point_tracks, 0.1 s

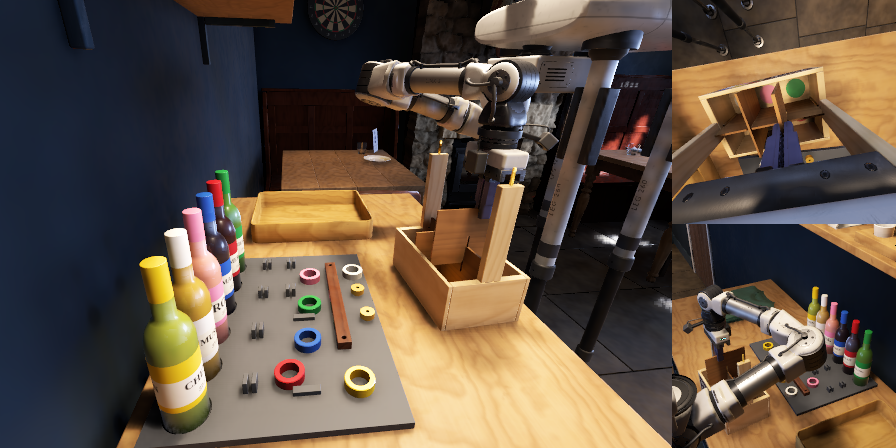R 276 -24 637, -3 92 40, 21 40 -90, 3. Base. Camera 427, 2 -92 -40
0: (495.4, 145.9, 0.589)
1: (478.0, 208.0, 0.647)
2: (485.2, 212.4, 0.627)
base: (0.000, 0.000, 0.000)

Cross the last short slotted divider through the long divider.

0: (494.3, 151.1, 0.593)
1: (477.6, 212.7, 0.649)
2: (483.8, 216.6, 0.632)
